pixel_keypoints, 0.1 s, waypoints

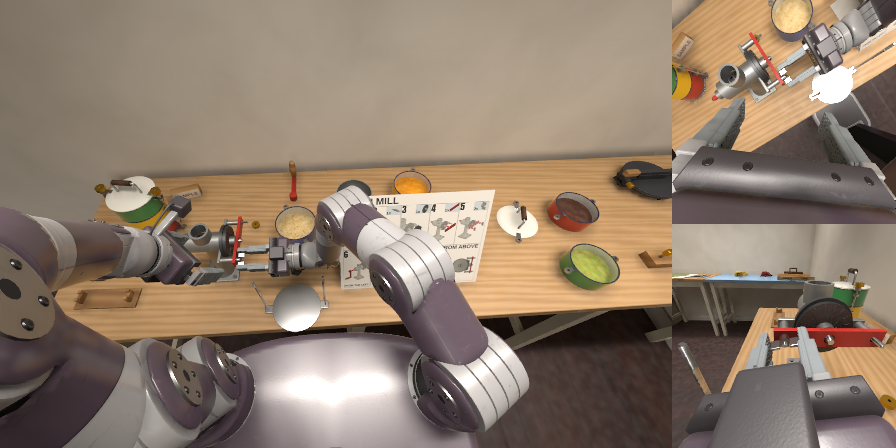R -246 93 774, -100 5 -2, -6 -92 38, 35. L -275 68 586, 10 16 98, 76 62 -18, 94. Base. Head -3 56. Camera 864, 0 -56 -83

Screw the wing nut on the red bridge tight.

R452549499405563493408541504 L320545498382578499343522499 B500500500
